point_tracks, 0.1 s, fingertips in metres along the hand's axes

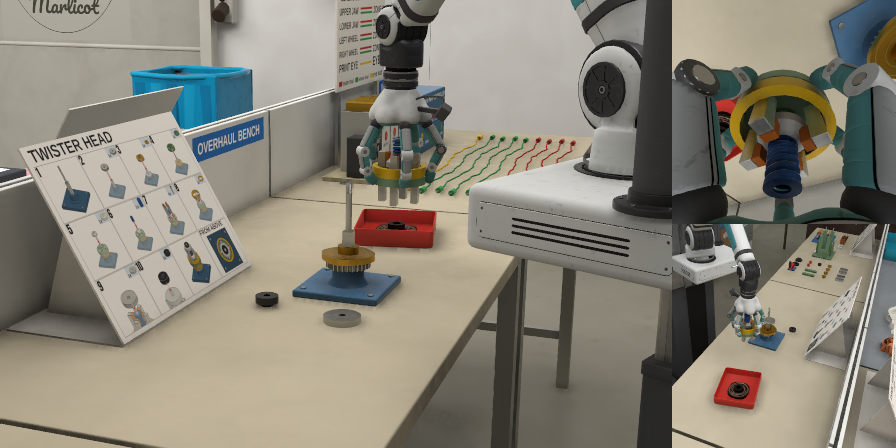R 109 -86 1720, 0 97 24, -98 -5 18, 85, tips 0 -51 146, 47 -15 146, 29 41 146, -30 42 146, -50 -15 146. Camera 490, 1 -97 -24
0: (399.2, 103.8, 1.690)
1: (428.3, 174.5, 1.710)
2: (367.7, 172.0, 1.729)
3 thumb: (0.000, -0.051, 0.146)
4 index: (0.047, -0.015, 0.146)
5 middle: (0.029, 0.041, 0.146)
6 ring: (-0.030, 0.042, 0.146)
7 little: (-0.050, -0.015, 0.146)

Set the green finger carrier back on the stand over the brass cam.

0: (393.8, 74.5, 1.662)
1: (419.2, 146.5, 1.683)
2: (366.2, 144.7, 1.699)
3 thumb: (0.000, -0.017, 0.134)
4 index: (0.004, -0.002, 0.126)
5 middle: (0.003, 0.004, 0.126)
6 ring: (-0.002, 0.004, 0.126)
7 little: (-0.004, -0.005, 0.126)
